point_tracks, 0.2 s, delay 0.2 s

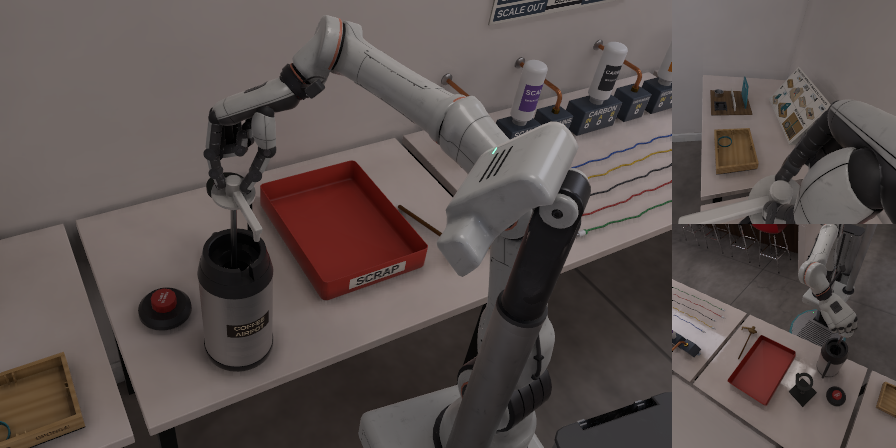R -180 -76 1164, -19 91 37, -98 -19 -2, 10, tips 22 44 176, 22 87 178, 9 63 89, -15 61 79, -31 60 72. Base. Camera 1986, 7 -74 -67
0: (241.3, 112.9, 1.120)
1: (240.6, 181.2, 1.165)
2: (223.7, 177.8, 1.164)
3: (0.022, 0.044, 0.176)
4: (0.022, 0.087, 0.178)
5: (0.009, 0.063, 0.089)
6: (-0.015, 0.061, 0.079)
7: (-0.031, 0.060, 0.072)
base: (0.000, 0.000, 0.000)

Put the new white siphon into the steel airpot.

0: (239.8, 154.3, 1.205)
1: (237.3, 217.4, 1.242)
2: (226.8, 215.5, 1.243)
3: (0.023, 0.055, 0.172)
4: (0.024, 0.074, 0.174)
5: (0.009, 0.064, 0.089)
6: (-0.015, 0.062, 0.079)
